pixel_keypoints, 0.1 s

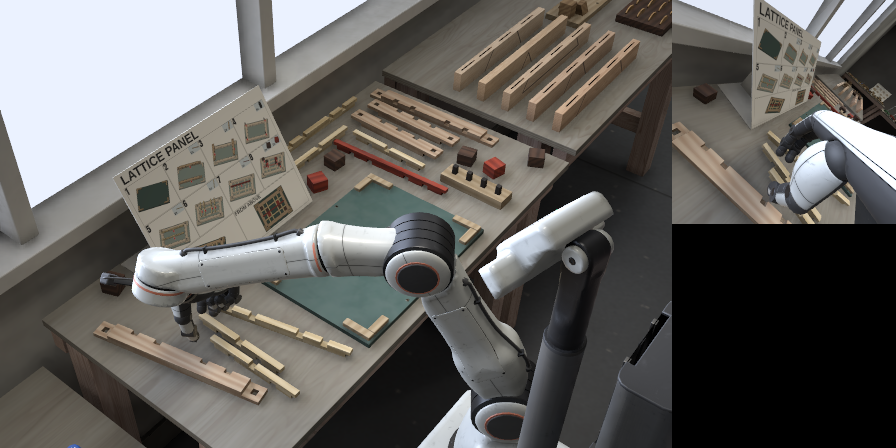R -257 181 1650, 0 73 68, 29 -65 70, 46, tips 21 32 177, 34 100 178, 9 100 178, -14 57 94, -30 56 85. Base. Camera 1318, 0 -74 -67

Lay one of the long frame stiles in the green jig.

R341587498341670500356636496t500500500i500499500m500500500r500500500l500500500 B500500500
